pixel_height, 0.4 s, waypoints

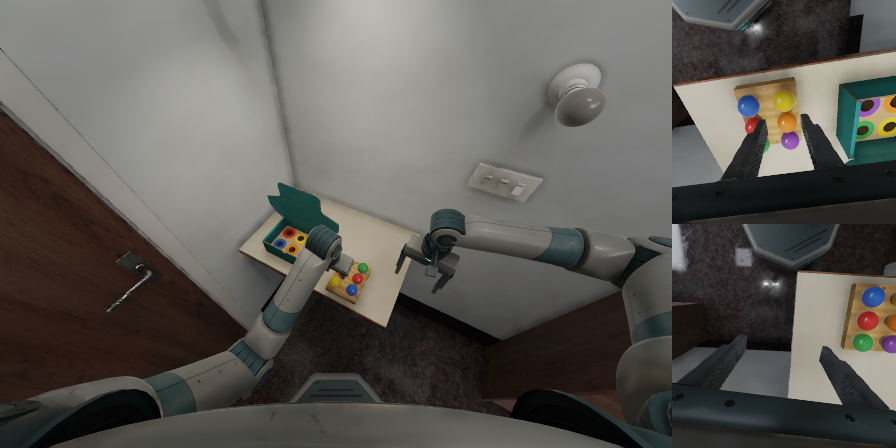R 253 659 321, 0 100 0, -83 0 55, 110. L -1 697 367, 11 97 21, -88 0 48, 50. Base. Head 0 50. Camera 826, 0 77 64, 100 0 0

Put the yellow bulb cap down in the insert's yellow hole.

R415278167 L334281053 B500500500
